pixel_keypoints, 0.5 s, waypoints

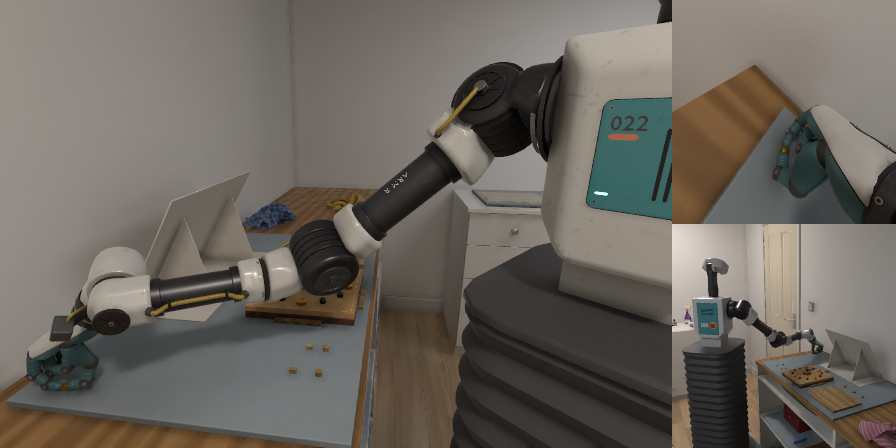R -435 269 594, -1 96 28, -100 -1 -1, 2, tips 17 34 106, 19 58 108, 7 44 65, -10 41 57, -21 41 52. Base. Camera 434, 0 -96 -28

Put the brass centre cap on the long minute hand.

R243604470263707471253706473t500501499i500498499m500500502r499501502l500500501 B500500500
